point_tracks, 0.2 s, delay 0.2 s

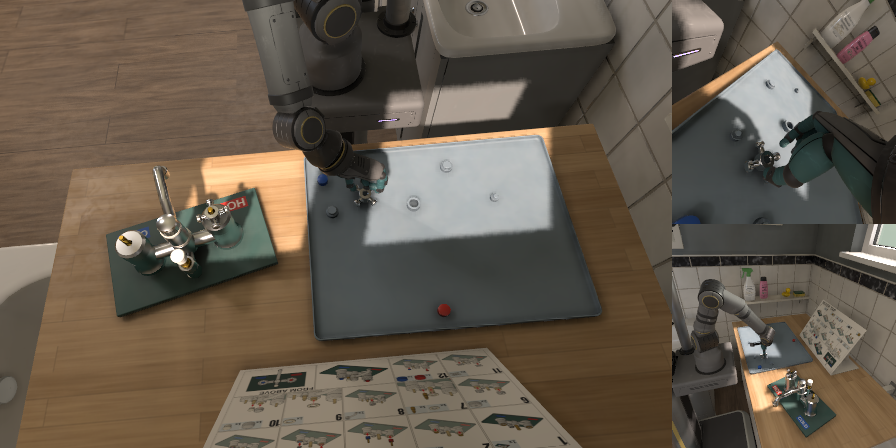R 57 -69 815, 3 41 91, 99 10 -8, 21, tips 12 16 105, 13 63 105, 5 36 62. Base. Camera 1600, -3 -41 -91
0: (367.0, 151.4, 0.706)
1: (354.0, 185.9, 0.817)
2: (375.6, 187.9, 0.813)
3: (0.012, 0.016, 0.105)
4: (0.013, 0.063, 0.105)
5: (0.005, 0.036, 0.062)
base: (0.000, 0.000, 0.000)

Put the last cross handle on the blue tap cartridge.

0: (366.2, 156.6, 0.721)
1: (353.5, 191.2, 0.830)
2: (374.7, 190.4, 0.829)
3: (0.012, 0.015, 0.105)
